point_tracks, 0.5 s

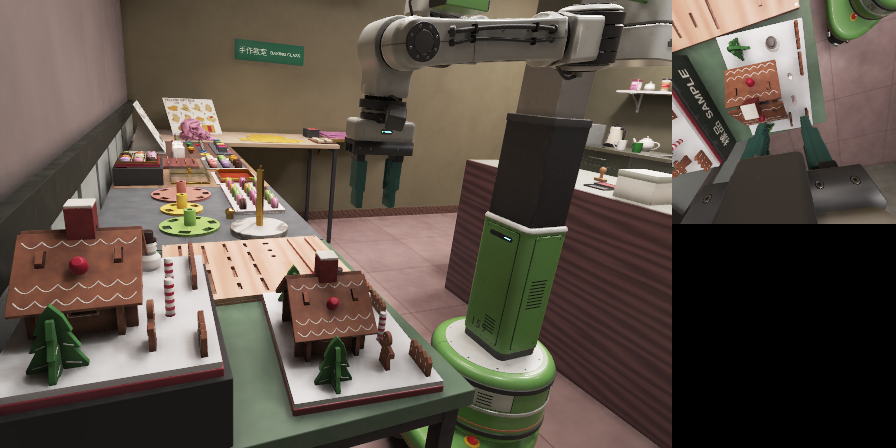R 59 -40 659, -8 95 30, 95 -2 30, 44. Base. Camera 404, 7 -95 -31
0: (379.9, 120.6, 0.622)
1: (352.9, 197.8, 0.649)
2: (390.1, 197.7, 0.668)
base: (0.000, 0.000, 0.000)

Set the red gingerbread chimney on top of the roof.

done
